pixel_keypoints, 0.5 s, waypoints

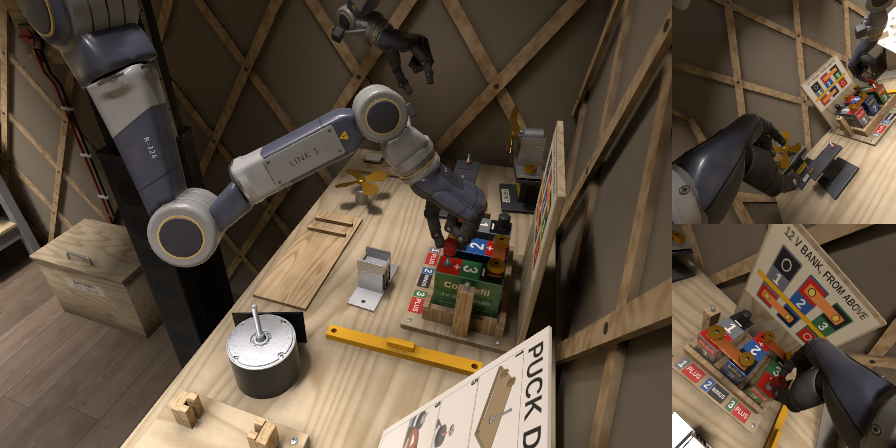R 178 27 680, 4 82 57, 98 9 -19, 7, tips 16 31 124, 15 61 125, 6 45 63, -10 42 56, -22 41 51. L 183 -311 978, 41 90 17, -56 10 82, 31, tips 15 -15 125, 15 -78 125, 6 -43 74, -10 -41 66, -22 -39 59. Base. Camera 574, -5 -82 -57

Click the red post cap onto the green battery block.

R623433509606532507619535509t502515496i502486495m500500500r500500500l500500501 L560211500574294497588284503t500501500i500500500m500499499r500500499l500500499 B500500500
